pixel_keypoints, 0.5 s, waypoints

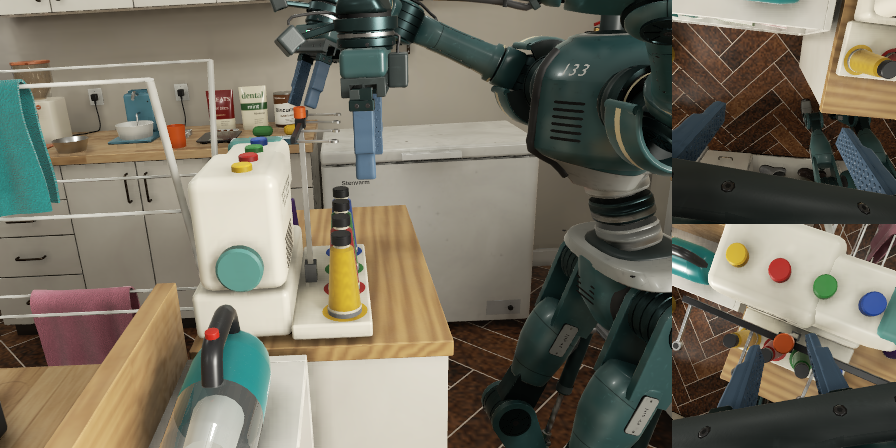R -54 -207 967, -28 96 8, -55 -23 80, 42. L 40 -80 675, 6 94 33, 14 -33 93, 110. Base. Camera 480, -5 -94 -33

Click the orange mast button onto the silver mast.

R522162533 L529236500 B500500500
